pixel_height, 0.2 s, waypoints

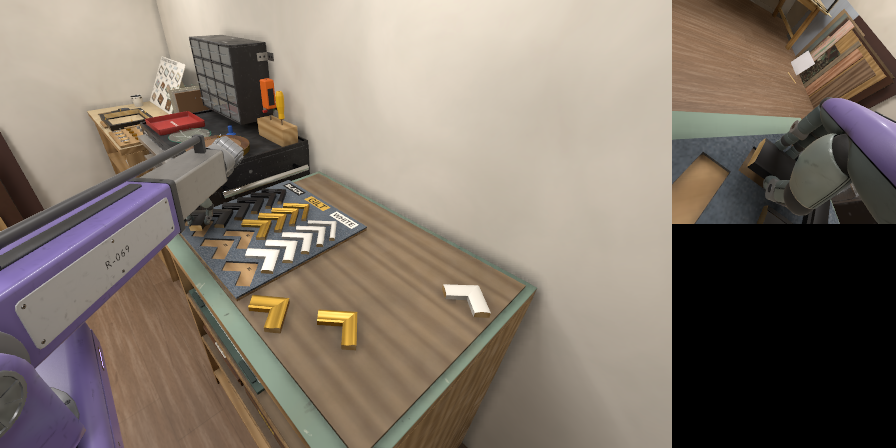R -392 530 787, -1 100 0, -100 -1 1, 30, tips 15 25 122, 22 70 124, 3 70 125, -8 32 78, -19 33 70. Base. Camera 590, 0 57 82, 100 -1 0

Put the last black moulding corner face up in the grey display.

R198221055501502502486t502524492i500491499m501490498r500500500l500500500 B500500500
